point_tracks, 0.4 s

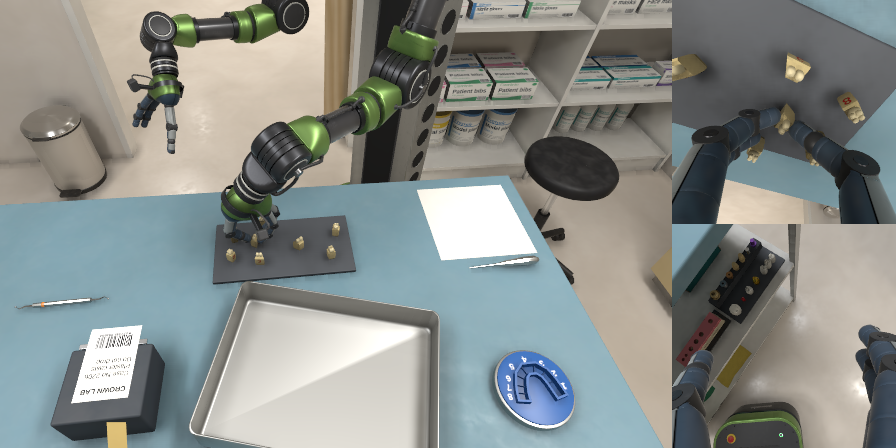R -449 -223 1065, -36 84 41, -71 -53 46, 126, tips 0 -75 146, 12 74 147, -12 74 147. L -167 21 864, -6 52 85, -92 29 -24, 16, tips 0 13 146, 12 -11 147, -12 -29 147. Base. Camera 703, 3 -66 -75
0: (164.1, 86.5, 1.016)
1: (170.2, 146.4, 1.031)
2: (139.7, 120.9, 1.098)
3: (0.000, -0.075, 0.146)
4: (0.012, 0.074, 0.147)
5: (-0.012, 0.074, 0.147)
10: (245.2, 200.0, 0.762)
11: (243.6, 236.3, 0.860)
12: (260.9, 231.0, 0.869)
13: (0.000, 0.013, 0.146)
14: (0.012, -0.011, 0.147)
15: (-0.012, -0.029, 0.147)
base: (0.000, 0.000, 0.000)

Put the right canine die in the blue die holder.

10: (244.1, 192.8, 0.749)
11: (246.3, 229.6, 0.848)
12: (256.5, 226.6, 0.853)
13: (0.000, 0.008, 0.144)
14: (0.012, -0.004, 0.144)
